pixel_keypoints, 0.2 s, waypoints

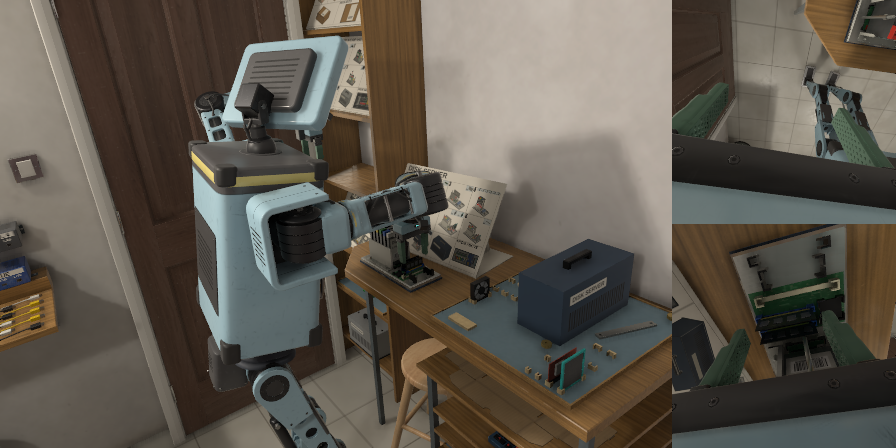R 245 97 1559, 12 92 38, -85 29 -43, 77. L -77 -221 1695, 12 92 39, 43 30 -85, 110. Base. Camera 791, -12 -92 -39

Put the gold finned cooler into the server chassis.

R573456480587503481563518480 L472351500 B500500500
